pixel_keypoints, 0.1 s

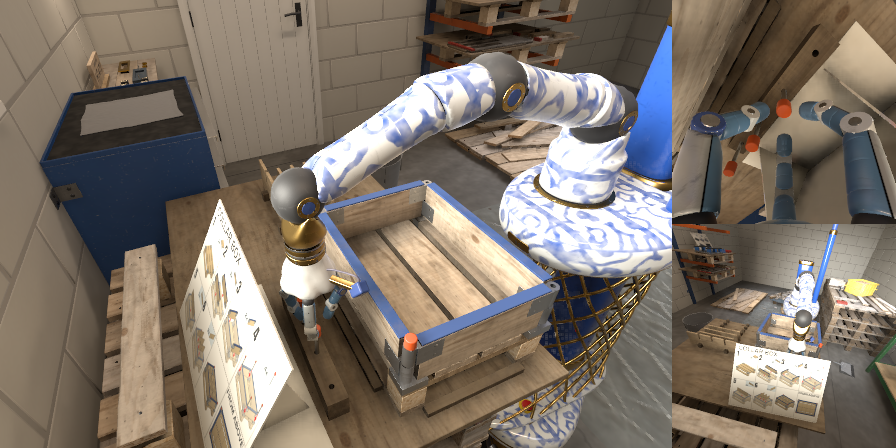R -38 163 661, 5 80 60, -86 34 -38, 36, tips 0 -26 147, 23 13 147, -22 13 147. Base. Camera 823, -4 -80 -60

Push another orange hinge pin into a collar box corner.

R472565503490632501465651504t500501500i498499500m501499500 B500500500
